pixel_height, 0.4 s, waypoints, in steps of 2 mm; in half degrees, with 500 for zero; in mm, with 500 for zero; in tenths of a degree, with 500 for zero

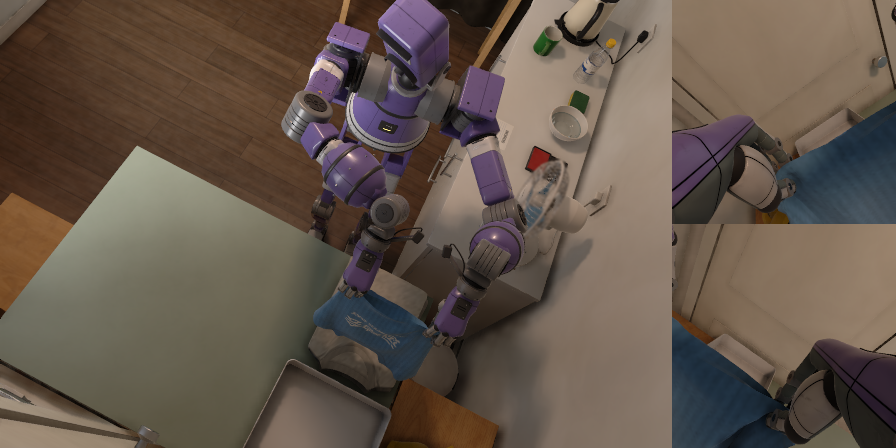R 244 1188 354, -6 99 -13, -41 -14 -90, 1, tips 19 32 124, 22 49 125, 4 47 125, -13 47 122. L 423 1188 271, -6 99 -12, 42 14 90, 1, tips 17 -44 122, 26 -59 126, 4 -59 127, -13 -52 122. Base. Camera 2426, 15 91 40, 99 -16 0

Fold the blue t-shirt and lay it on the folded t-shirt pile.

R354294619503502498499t500534485i496478488m502489494r500500500 L431333619504501498499t502474486i494520491m501513493r500501499 B500500500
